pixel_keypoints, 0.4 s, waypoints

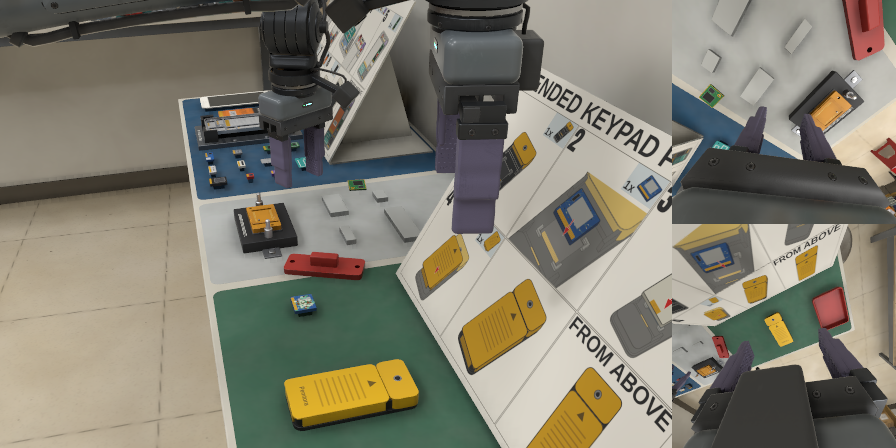R 98 -30 526, 2 88 48, -2 48 -88, 94. L -54 -76 993, 2 88 48, -73 34 -59, 48. Base. Camera 475, -2 -88 -48

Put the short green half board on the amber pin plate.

R636204500 L500280558496407547506382562 B500500500
